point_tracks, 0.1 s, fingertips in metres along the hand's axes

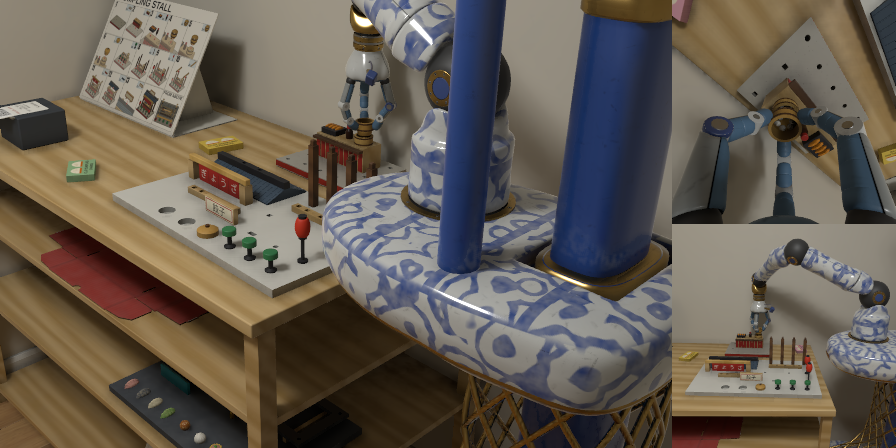R 60 -207 1673, -2 90 43, -89 -22 41, 33, tips 0 -23 146, 22 13 146, -22 13 146. Base. Camera 647, 1 -90 -43
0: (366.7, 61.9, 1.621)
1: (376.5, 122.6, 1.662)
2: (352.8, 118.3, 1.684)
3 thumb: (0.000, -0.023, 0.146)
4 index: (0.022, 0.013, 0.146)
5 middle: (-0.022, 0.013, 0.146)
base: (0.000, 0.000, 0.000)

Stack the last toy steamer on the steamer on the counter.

0: (366.0, 62.9, 1.622)
1: (372.3, 123.0, 1.666)
2: (355.4, 119.8, 1.682)
3 thumb: (0.000, -0.016, 0.143)
4 index: (0.013, 0.009, 0.143)
5 middle: (-0.013, 0.007, 0.142)
